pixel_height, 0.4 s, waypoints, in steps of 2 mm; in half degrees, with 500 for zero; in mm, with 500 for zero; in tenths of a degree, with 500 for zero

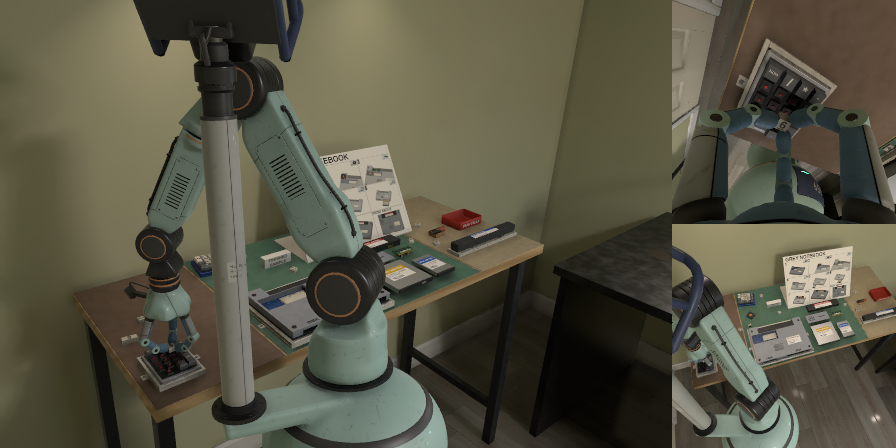R -324 717 1001, 1 100 0, 78 -1 63, 16, tips 0 -16 132, 14 8 133, -14 8 133. Base. Camera 1617, 1 39 92, 100 -3 0

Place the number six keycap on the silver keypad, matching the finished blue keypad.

R173349446500504500485t500501500i494498497m506498496
